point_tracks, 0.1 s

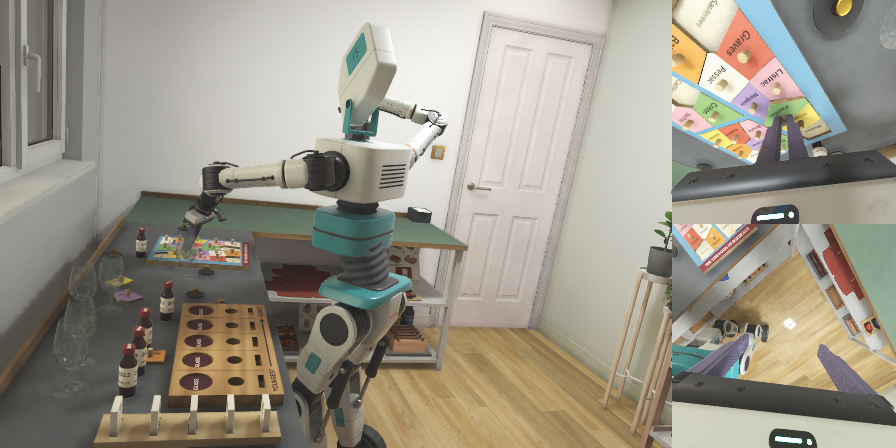R 73 -251 2028, -13 97 22, 52 -12 84, 128. L -552 85 1873, -46 80 39, -34 25 -91, 11. Base. Camera 614, 13 -97 -22
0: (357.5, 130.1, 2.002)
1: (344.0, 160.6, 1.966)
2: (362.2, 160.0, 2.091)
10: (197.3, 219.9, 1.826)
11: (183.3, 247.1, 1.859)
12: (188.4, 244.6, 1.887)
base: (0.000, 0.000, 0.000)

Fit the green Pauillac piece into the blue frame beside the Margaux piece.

0: (357.4, 130.1, 2.002)
1: (343.9, 160.6, 1.965)
2: (362.1, 159.9, 2.090)
10: (197.7, 220.5, 1.828)
11: (183.9, 247.1, 1.863)
12: (187.2, 245.7, 1.882)
